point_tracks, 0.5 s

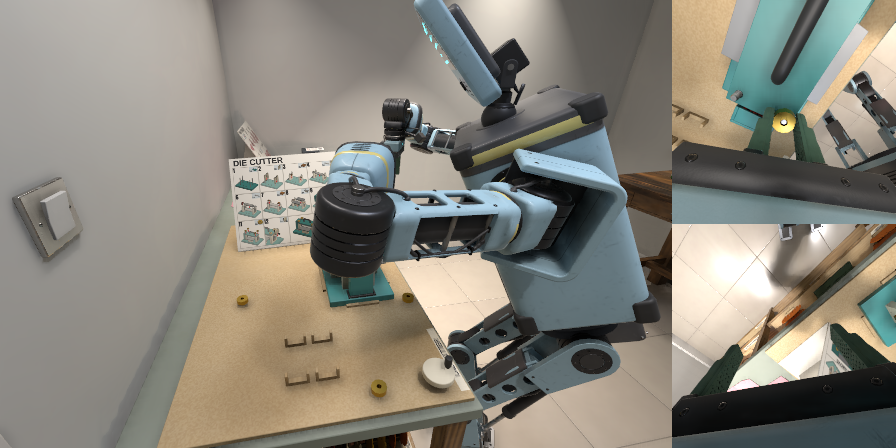R 192 -162 1055, 3 90 43, -36 41 -84, 110. L 83 54 756, 2 90 44, 91 -20 36, 25. Base. Camera 1359, -3 -90 -43
0: (393.8, 138.5, 1.003)
1: (395.8, 169.6, 1.110)
2: (387.8, 180.6, 1.001)
10: (370.7, 199.0, 0.703)
11: (377.3, 243.3, 0.764)
12: (361.0, 247.5, 0.748)
base: (0.000, 0.000, 0.000)

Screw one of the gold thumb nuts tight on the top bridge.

0: (393.8, 138.3, 1.003)
1: (395.7, 169.4, 1.109)
2: (387.8, 180.4, 1.000)
10: (370.7, 199.0, 0.703)
11: (374.9, 243.9, 0.762)
12: (363.4, 247.4, 0.748)
